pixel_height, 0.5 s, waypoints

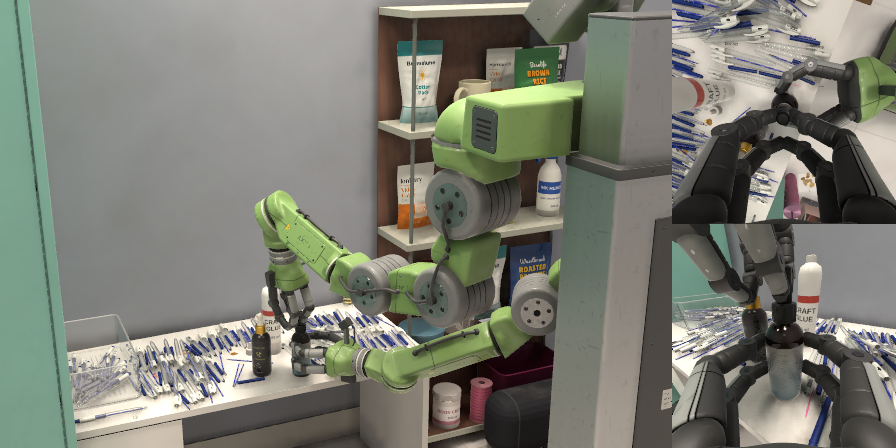R -80 806 1711, -80 9 59, 59 -1 81, 34, tips 19 -24 145, 18 26 146, -18 26 145, -18 -24 145. L -98 735 1700, 10 99 12, 65 3 -76, 5, tips 19 10 145, 18 -12 145, -18 -4 145, -18 5 145. Camera 867, 0 29 96, 100 1 0

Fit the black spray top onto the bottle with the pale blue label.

R302348060500500500485t500533484i500453474m500453474r500547473 L290319128499585500495t500473484i500544464m500540466r500460466
